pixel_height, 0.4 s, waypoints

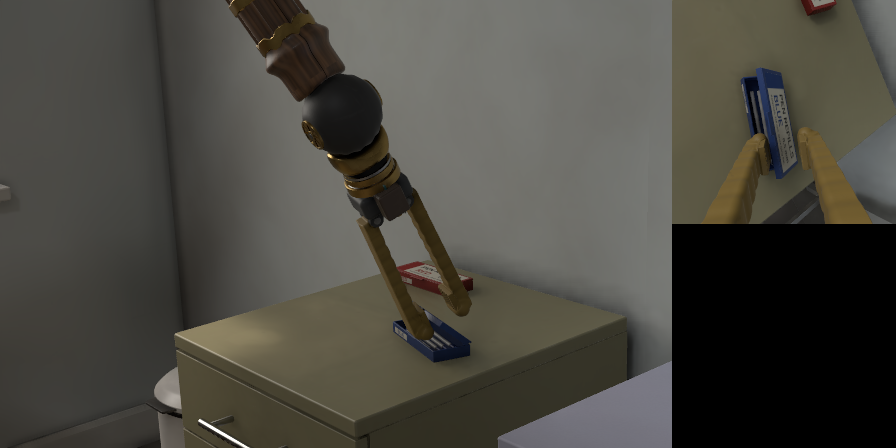R 109 496 1406, 35 89 29, 86 -43 28, 35. Camera 555, -1 25 97, 100 5 0

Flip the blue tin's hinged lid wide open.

R433309061516500458500
